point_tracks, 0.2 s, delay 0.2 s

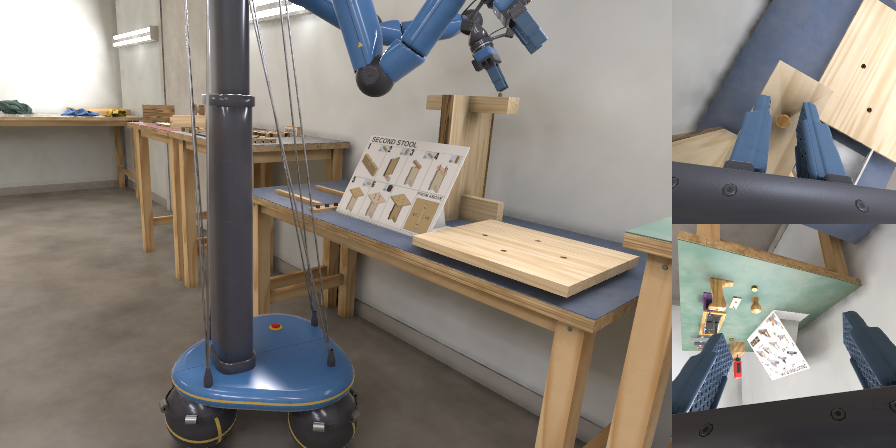R 433 -392 1037, 60 80 -1, 29 -21 93, 94. L 513 -427 1485, 42 91 -5, -52 20 -83, 25. Base. Camera 1089, 4 -97 -26
0: (501.4, -2.0, 1.038)
1: (537.6, 38.2, 0.984)
2: (532.6, 45.4, 1.090)
10: (483.7, 50.7, 1.491)
11: (498.8, 84.8, 1.467)
12: (502.2, 85.4, 1.504)
base: (0.000, 0.000, 0.000)

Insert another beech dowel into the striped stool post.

0: (501.1, -2.0, 1.038)
1: (537.4, 38.1, 0.984)
2: (532.4, 45.4, 1.091)
10: (473.4, 42.6, 1.559)
11: (489.6, 74.5, 1.536)
12: (492.0, 75.3, 1.574)
